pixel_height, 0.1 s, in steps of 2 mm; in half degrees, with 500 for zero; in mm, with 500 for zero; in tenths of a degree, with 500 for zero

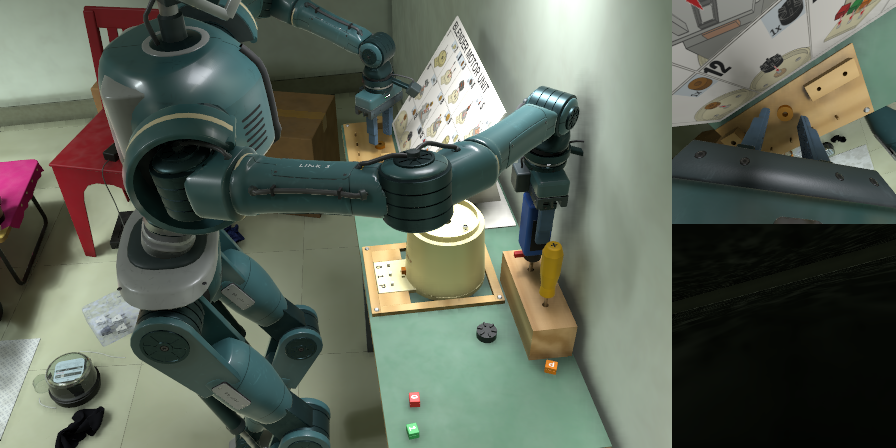R 272 760 909, 0 100 0, 6 0 -100, 58. L 39 890 1410, 0 100 1, -67 0 -75, 40. Base. Camera 1734, -4 63 77, 100 7 0

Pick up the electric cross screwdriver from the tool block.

R535224484500500500500 L379133422 B500500500
